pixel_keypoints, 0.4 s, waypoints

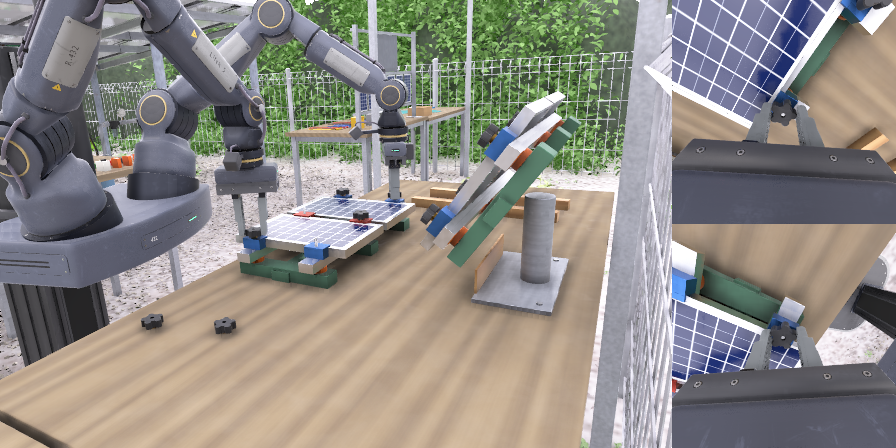R -159 8 952, 6 96 29, -100 6 0, 31. L 138 -76 1177, 5 96 28, 2 -29 96, 31. Base. Camera 362, -5 -96 -29

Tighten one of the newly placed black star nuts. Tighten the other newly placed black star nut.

R410412502420506492415503510 L557375500561450483554453516 B500500500
